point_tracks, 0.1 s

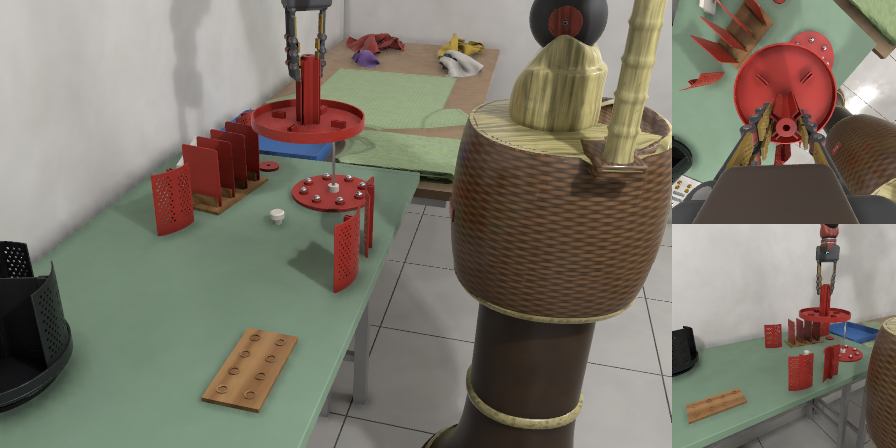R -59 -317 1394, -2 89 45, 93 -15 33, 37. Base. Camera 699, 1 -89 -46
0: (305.5, 6.0, 1.340)
1: (292.3, 68.1, 1.385)
2: (319.0, 66.0, 1.403)
base: (0.000, 0.000, 0.000)

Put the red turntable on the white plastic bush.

0: (318.4, -2.1, 1.383)
1: (309.2, 57.9, 1.433)
2: (327.7, 56.6, 1.444)
